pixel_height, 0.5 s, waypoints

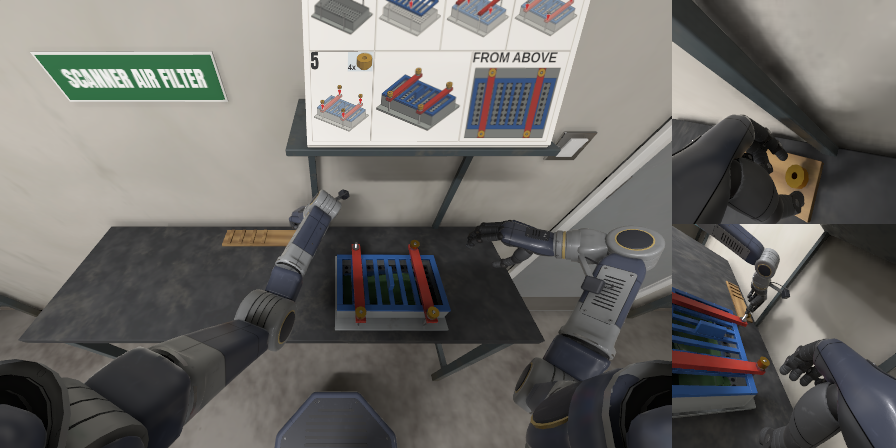R 376 504 340, -31 93 21, -76 -38 53, 65, tips 15 7 124, 21 86 126, 4 87 125, -12 87 122, -28 89 109. L -98 643 534, 0 100 0, 69 0 -72, 24, tips 15 -19 124, 15 -74 126, 6 -44 74, -10 -40 66, -21 -39 59. Base. Head 0 49. Camera 685, 0 75 66, 100 0 0

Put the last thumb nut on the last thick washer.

R483252181500500500499t500500500i500500500m500500500r500500500l500500500 L308232025501500499501t500500500i500500500m500500499r500500500l500501500 B500500500
